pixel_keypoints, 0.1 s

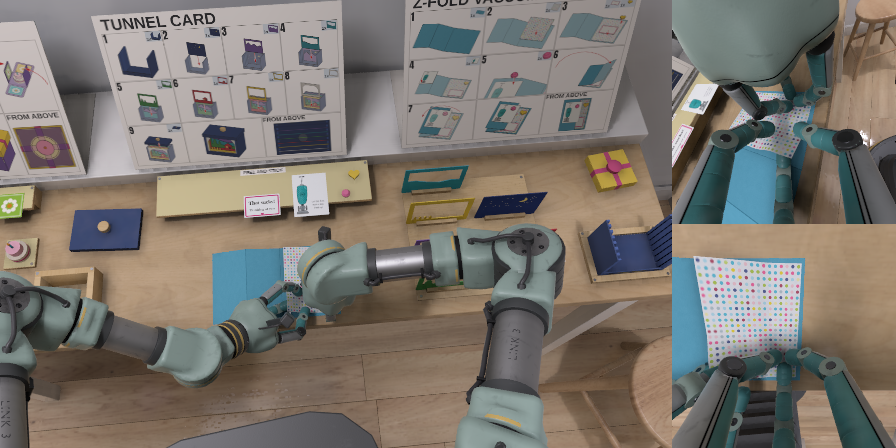R -14 134 1101, -2 27 96, 91 41 -10, 5, tips 0 -11 146, 9 5 146, -8 5 145. L -74 145 1078, 59 -25 77, 67 69 -29, 26, tips 0 21 146, 18 -10 147, -19 -11 147. Base. Camera 1081, 0 -39 -92

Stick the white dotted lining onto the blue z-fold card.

R492594510483603510502616508t500499501i503500502m482508508 L413654501468632500450601501t500500500i500500500m500499500 B500500500
